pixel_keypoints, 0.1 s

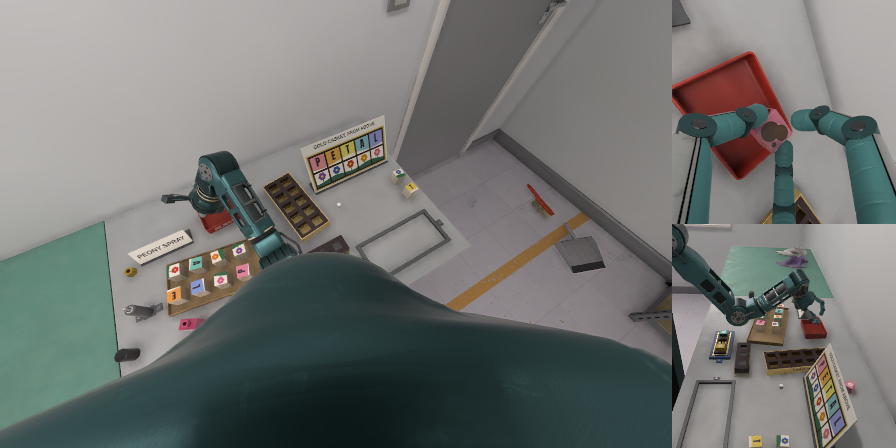R -386 -84 703, -42 -10 90, 40 -91 9, 29, tips 0 -26 152, 14 8 149, -23 13 152. Base. Camera 678, 0 -45 -89

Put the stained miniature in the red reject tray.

R374468519374474517379460516t500506498i500499500m507494497 B500500500
